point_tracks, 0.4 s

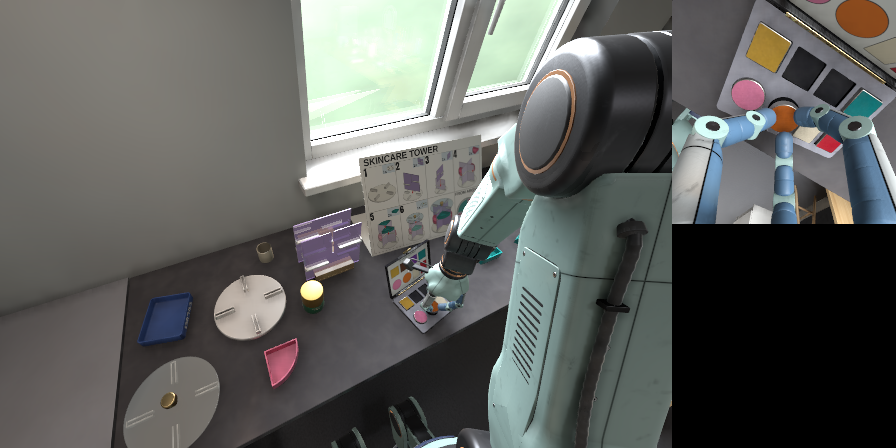R 252 203 688, 0 71 71, 82 -40 41, 19, tips 0 -17 146, 17 9 146, -14 8 146. Base. Camera 669, 0 -71 -71
0: (447.6, 275.8, 0.603)
1: (428.5, 306.6, 0.680)
2: (438.8, 298.5, 0.696)
3: (0.000, -0.017, 0.146)
4: (0.017, 0.009, 0.146)
5: (-0.014, 0.008, 0.146)
base: (0.000, 0.000, 0.000)

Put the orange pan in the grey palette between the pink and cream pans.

0: (445.8, 276.9, 0.608)
1: (429.5, 306.2, 0.687)
2: (435.9, 301.1, 0.697)
3: (0.000, -0.015, 0.145)
4: (0.014, 0.008, 0.145)
5: (-0.012, 0.007, 0.145)
